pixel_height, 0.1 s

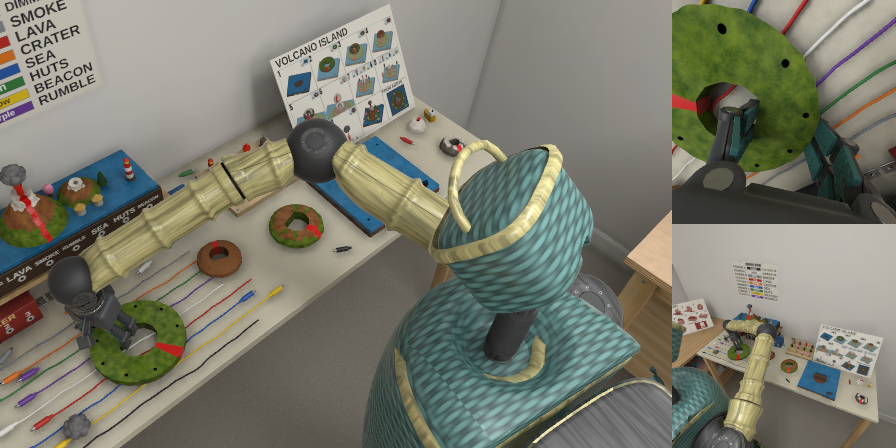R -386 1177 695, 4 99 17, -97 -1 26, 68. Base. Camera 1204, 5 76 65, 100 -6 0

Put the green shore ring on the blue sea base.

R109326037500500500494 B500500500
